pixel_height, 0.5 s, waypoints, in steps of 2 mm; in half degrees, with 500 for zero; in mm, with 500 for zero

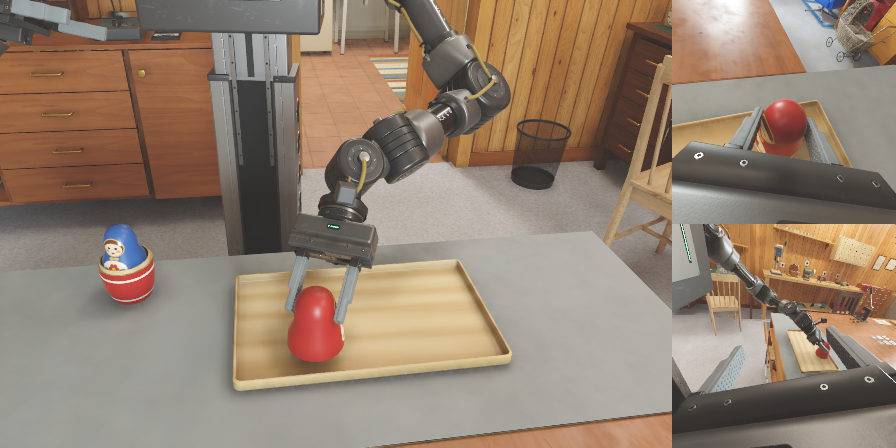R -380 183 836, 98 17 -9, -1 -40 -92, 110. L -19 464 527, -24 57 -78, -96 0 29, 55. Camera 1292, 1 54 84, 100 -2 0

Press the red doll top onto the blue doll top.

R080024555 L195219460500523500489
